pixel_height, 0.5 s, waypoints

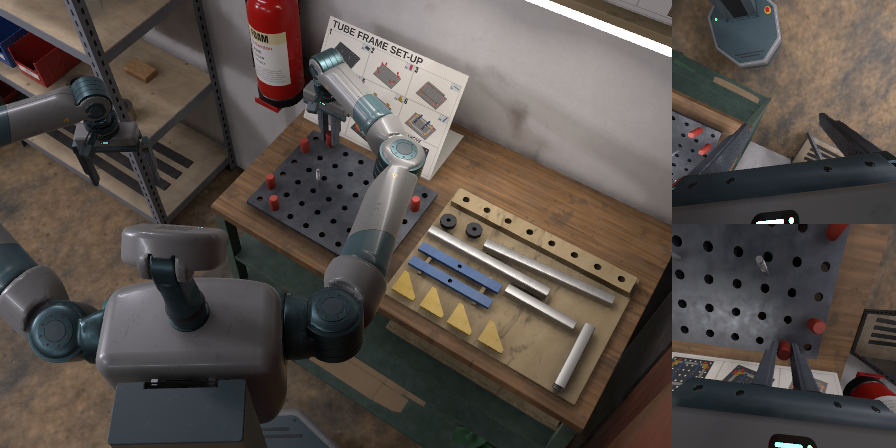R -47 1439 1268, 0 100 0, -82 0 57, 23. L -513 1272 1006, 0 100 0, -100 0 -2, 128. Base. Camera 1510, -2 82 56, 100 2 0

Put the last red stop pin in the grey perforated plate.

R329140058500500500490 L125177237500500500500 B500500500
